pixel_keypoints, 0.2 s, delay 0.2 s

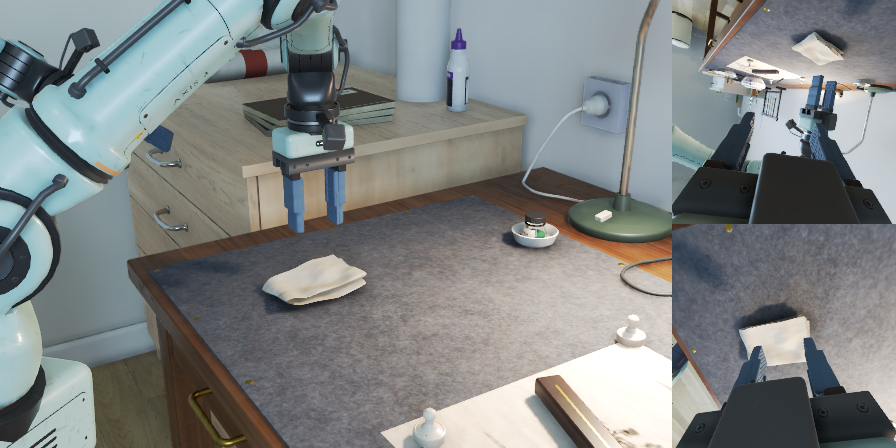R -27 -9 1031, 2 93 37, 87 -20 45, 47. L -247 -99 995, 83 49 -27, 47 -34 82, 70. Camera 464, -3 -93 -37

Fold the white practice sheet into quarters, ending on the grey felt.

R454320473417468464496444485 L239321500
